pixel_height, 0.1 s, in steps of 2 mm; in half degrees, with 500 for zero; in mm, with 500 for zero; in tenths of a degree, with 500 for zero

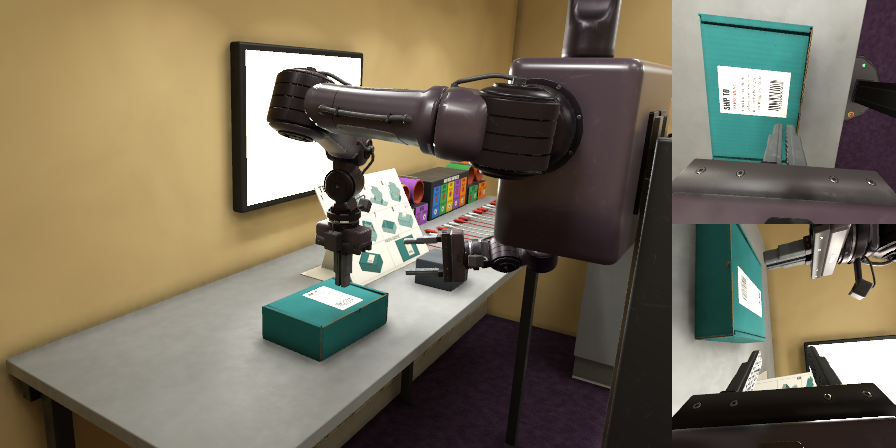R 180 394 1226, -97 12 20, -11 -99 8, 60. L 26 414 1116, 2 100 3, 80 1 -61, 4. Base. Camera 1474, 1 25 97, 100 -3 0

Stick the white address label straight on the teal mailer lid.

R409256540 L336274539505500496534 B500500500
